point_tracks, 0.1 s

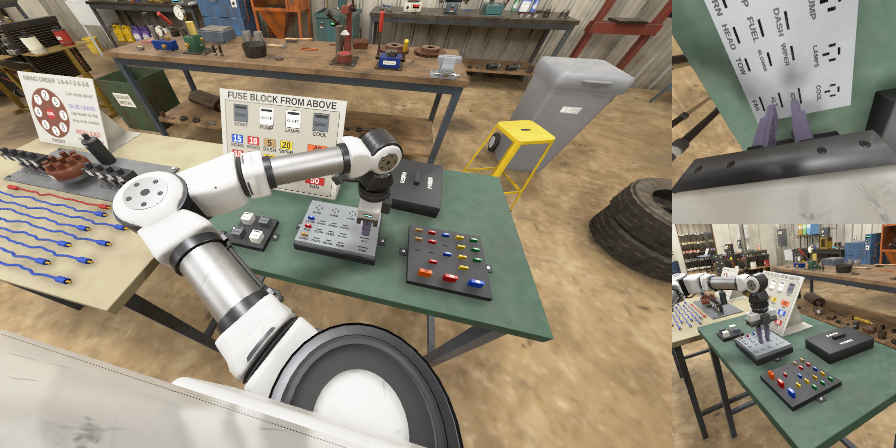R 81 9 588, 0 64 77, 24 -75 62, 20. Base. Camera 541, 0 -64 -77
0: (371.7, 192.3, 0.495)
1: (364.5, 232.2, 0.575)
2: (366.8, 220.7, 0.600)
base: (0.000, 0.000, 0.000)

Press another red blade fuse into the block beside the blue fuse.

0: (394.7, 192.7, 0.494)
1: (384.4, 232.5, 0.575)
2: (386.0, 220.9, 0.599)
